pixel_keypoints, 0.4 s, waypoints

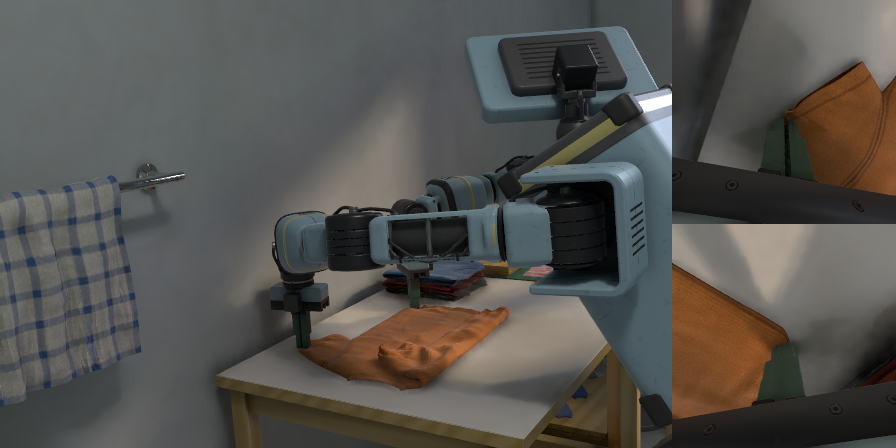R 182 184 1770, 7 98 18, -19 -16 97, 0. L -67 241 1566, 7 98 18, 93 0 -36, 2. Base. Camera 1280, -7 -98 -18

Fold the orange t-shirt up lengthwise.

R573537500579616492574608507 L462593500474677500461676501 B500500500
